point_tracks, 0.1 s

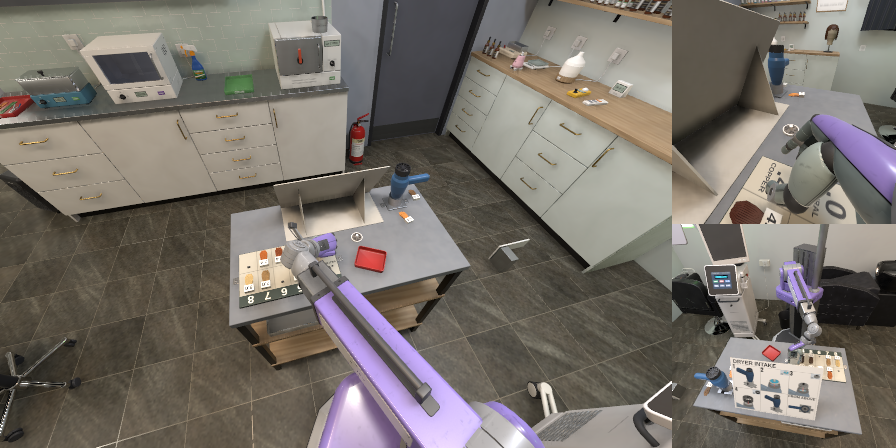R -50 62 919, -17 8 98, 95 -25 19, 23, tips 14 18 122, 15 77 123, 6 36 87, -9 32 79, -18 32 70. Base. Head 20 50. Camera 818, 0 -64 -77
0: (326.1, 239.0, 0.801)
1: (316.0, 241.2, 0.915)
2: (327.1, 238.2, 0.923)
3: (0.014, 0.018, 0.122)
4: (0.015, 0.077, 0.123)
5: (0.006, 0.036, 0.087)
6: (-0.009, 0.032, 0.079)
7: (-0.018, 0.032, 0.070)
base: (0.000, 0.000, 0.000)
head: (0.348, 0.872)

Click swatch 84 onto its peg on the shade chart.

0: (343.4, 234.3, 0.815)
1: (331.0, 237.2, 0.928)
2: (341.9, 234.1, 0.937)
6: (-0.009, 0.032, 0.078)
7: (-0.018, 0.033, 0.070)
